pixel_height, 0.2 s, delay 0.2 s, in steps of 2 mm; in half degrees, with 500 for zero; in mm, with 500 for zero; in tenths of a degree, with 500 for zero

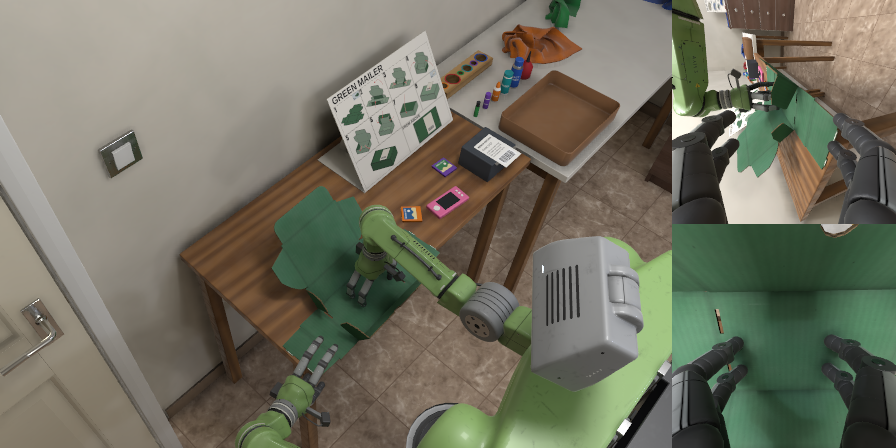R 96 1385 881, -1 100 1, -66 0 -75, 90, tips 19 -52 146, 18 53 146, -18 53 146, -18 -53 147. L -32 1312 626, 44 34 83, -23 94 -26, 109, tips 18 63 147, 18 -62 147, -18 -62 147, -18 62 147. Base. Camera 2182, 0 79 61, 100 0 0

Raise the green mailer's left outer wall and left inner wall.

R371287392499501499507i500507500m500499500r500495500 L327356417507501502499t500500500i500500500m500499500r500501500 B500500500
